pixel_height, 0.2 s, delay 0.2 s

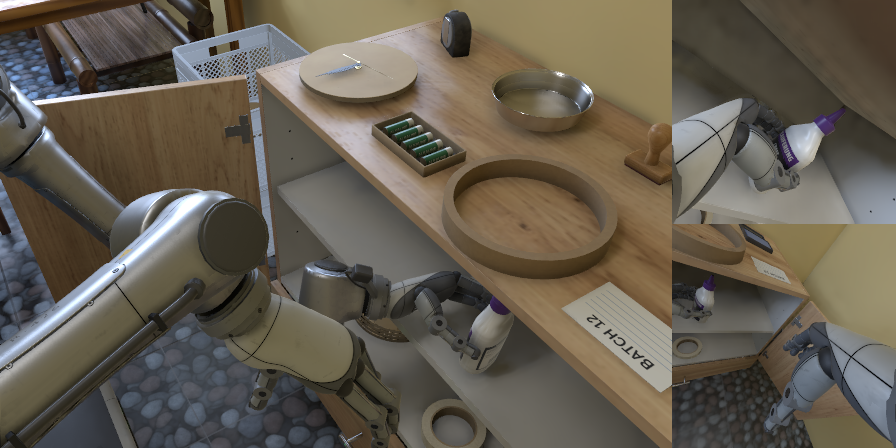R -23 535 357, 0 100 0, 97 0 -23, 104, tips 9 -10 133, 25 112 135, 7 113 135, -11 113 131. L 200 702 585, 72 23 -65, -68 4 -74, 58, tips 12 -13 134, 25 -87 135, 6 -88 135, -11 -88 131. Camera 783, -1 65 76, 100 2 0

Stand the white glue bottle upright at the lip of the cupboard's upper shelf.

R320403248500500500500 L486332077486500491485t500476497i499513499m500507499r501503499
